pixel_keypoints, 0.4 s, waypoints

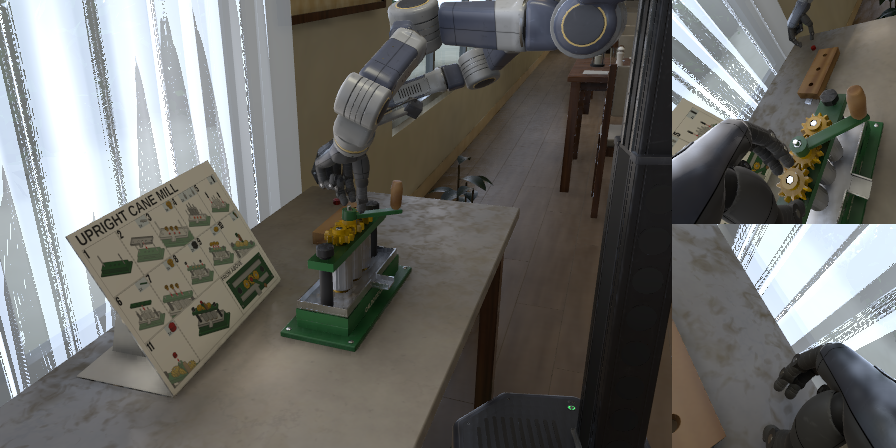R -9 -115 1726, 3 93 37, -99 8 -12, 35, tips 15 22 124, 24 72 125, 6 72 126, -10 40 66, -22 39 60. L 33 -41 1112, 13 89 43, 41 35 -84, 34, tips 15 -23 124, 23 -72 125, 6 -71 125, -10 -40 66, -21 -39 60. Base. Camera 622, -3 -93 -37

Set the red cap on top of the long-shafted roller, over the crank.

R497383539507443537490444540t500500501i501500500m500500500r500500500l500500500 L520407400534520403519504402t500500500i500499500m500500500r500500500l499500500 B500500500
